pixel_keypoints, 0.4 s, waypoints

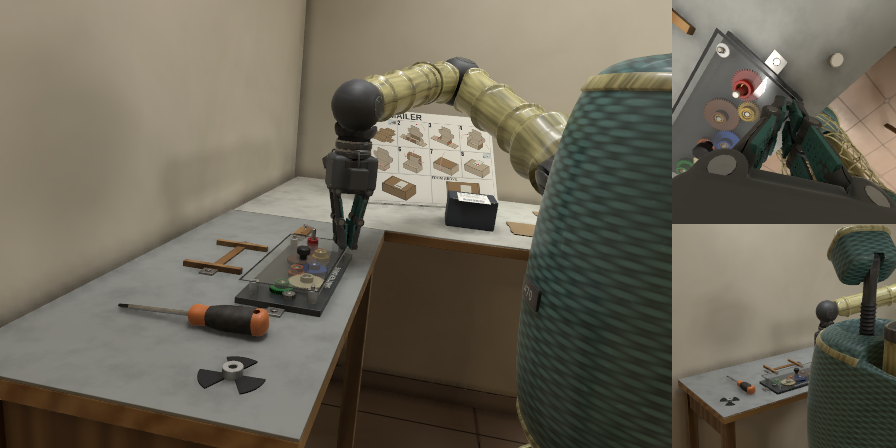R 17 22 893, -8 96 25, 97 1 26, 8. Base. Camera 293, 9 -96 -25

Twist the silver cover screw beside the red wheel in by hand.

R507419502497515513508519491
